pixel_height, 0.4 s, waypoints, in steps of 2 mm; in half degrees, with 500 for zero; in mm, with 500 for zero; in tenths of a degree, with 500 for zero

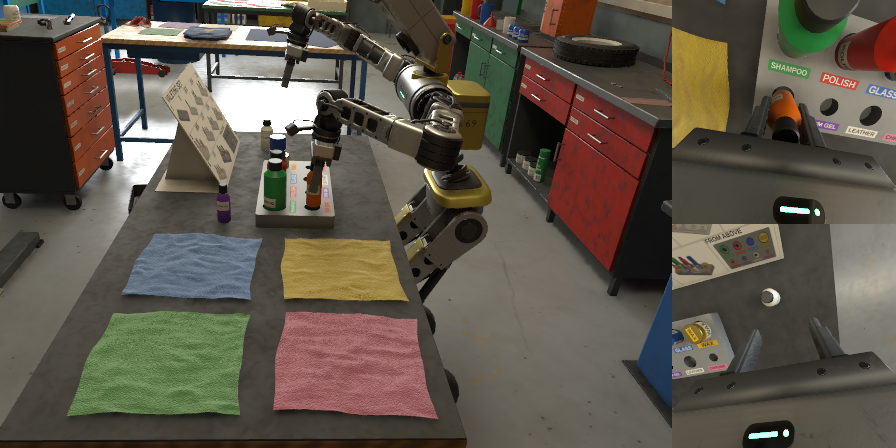R -139 430 1823, -26 97 -1, -6 0 100, 66. L -25 553 1284, -18 98 -1, -6 0 100, 36. Base. Camera 1474, 3 46 89, 100 -6 0

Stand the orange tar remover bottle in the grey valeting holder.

R285080522 L312184459500500500495 B500500500
